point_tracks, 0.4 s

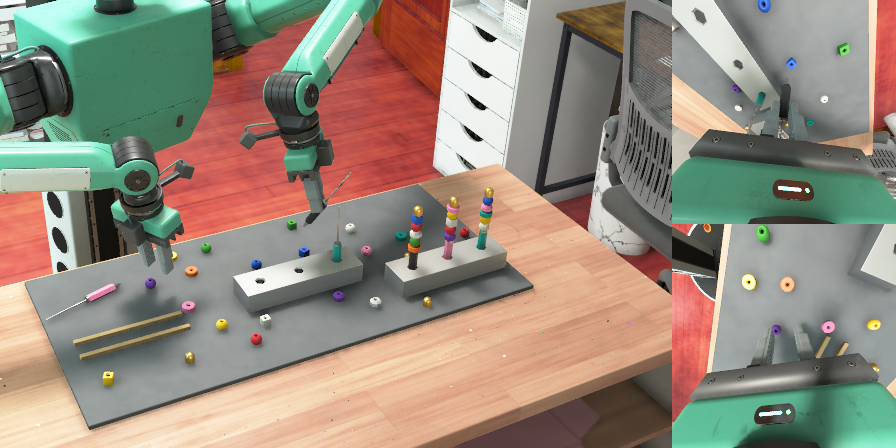R -301 64 1658, 6 74 67, 84 32 -43, 30. L -32 -38 1717, 20 84 50, 17 -53 83, 14. Camera 1035, 4 -84 -54
0: (143.4, 207.4, 1.579)
1: (145.8, 256.1, 1.669)
2: (168.3, 265.9, 1.648)
10: (301.8, 140.7, 1.657)
11: (318.3, 196.6, 1.731)
12: (314.7, 206.4, 1.703)

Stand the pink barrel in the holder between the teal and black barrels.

0: (79.0, 229.2, 1.547)
1: (101.2, 265.3, 1.652)
2: (120.4, 277.1, 1.627)
10: (261.4, 153.3, 1.631)
11: (295.4, 209.5, 1.687)
12: (288.8, 218.5, 1.662)
